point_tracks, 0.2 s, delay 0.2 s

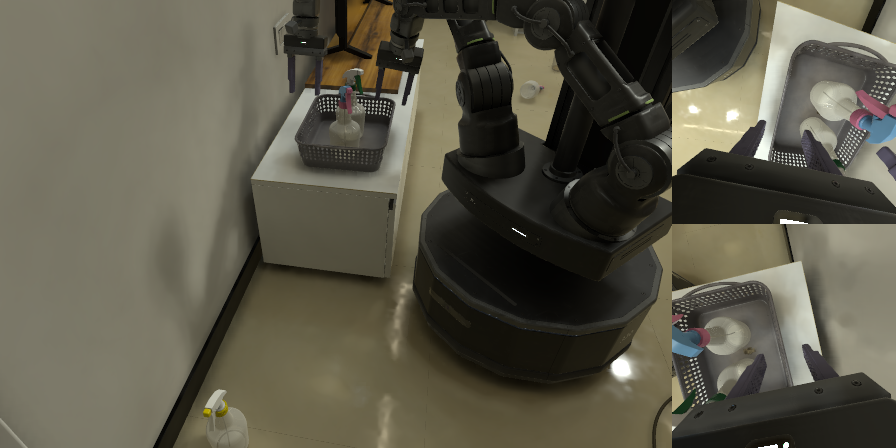R -88 -381 1343, -5 86 50, -98 -14 14, 62. L 150 -345 1289, -9 63 77, -97 -21 7, 62. Camera 1072, -2 -77 -64
0: (304.7, 43.6, 1.282)
1: (318.0, 89.8, 1.337)
2: (289.8, 86.8, 1.349)
10: (398.8, 56.2, 1.197)
11: (375.6, 93.0, 1.292)
12: (405.2, 98.9, 1.287)

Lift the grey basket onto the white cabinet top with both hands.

0: (303.9, 34.0, 1.268)
1: (317.5, 81.1, 1.322)
2: (289.0, 78.3, 1.334)
10: (399.1, 46.8, 1.180)
11: (375.8, 84.9, 1.275)
12: (405.7, 90.7, 1.270)
